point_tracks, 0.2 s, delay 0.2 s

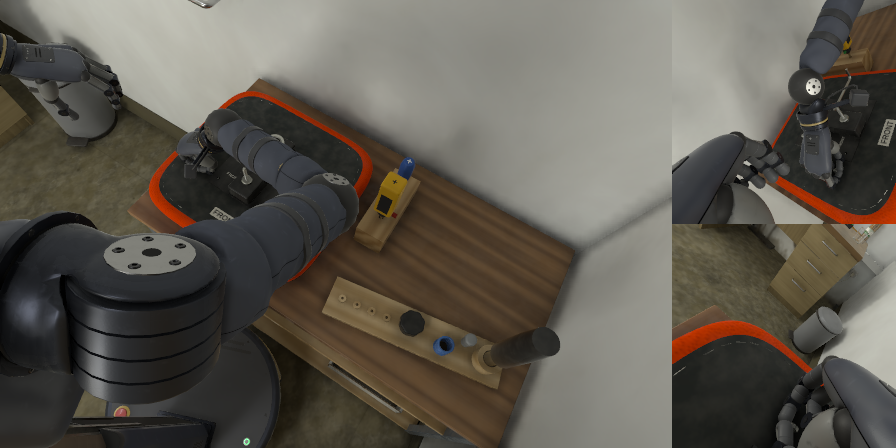R -317 -127 970, -1 44 90, -90 -39 18, 0, tips 17 40 106, 19 50 107, 6 44 65, -10 42 58, -22 41 52. L -439 -211 737, 4 39 92, -93 35 -11, 61, tips 15 -9 125, 21 -85 126, 4 -85 125, -12 -86 122, -27 -88 109. Base. Camera 902, 6 -43 -90
0: (185.7, 137.9, 0.862)
1: (205.1, 171.1, 0.968)
2: (198.1, 168.0, 0.972)
3: (0.017, 0.040, 0.106)
4: (0.019, 0.050, 0.107)
5: (0.006, 0.044, 0.065)
6: (-0.010, 0.042, 0.058)
7: (-0.022, 0.041, 0.052)
10: (46.9, 55.4, 0.627)
11: (69.9, 113.5, 0.732)
12: (114.6, 99.2, 0.742)
13: (0.015, -0.009, 0.125)
14: (0.021, -0.085, 0.126)
15: (0.004, -0.085, 0.125)
16: (-0.012, -0.086, 0.122)
17: (-0.027, -0.088, 0.109)
base: (0.000, 0.000, 0.000)

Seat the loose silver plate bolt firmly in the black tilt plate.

0: (186.9, 135.7, 0.865)
1: (205.1, 170.2, 0.969)
2: (199.5, 165.5, 0.975)
3: (0.018, 0.043, 0.104)
4: (0.020, 0.048, 0.105)
6: (-0.010, 0.042, 0.059)
7: (-0.021, 0.041, 0.053)
10: (46.8, 55.4, 0.627)
11: (69.8, 113.5, 0.732)
12: (114.6, 99.2, 0.742)
14: (0.021, -0.086, 0.126)
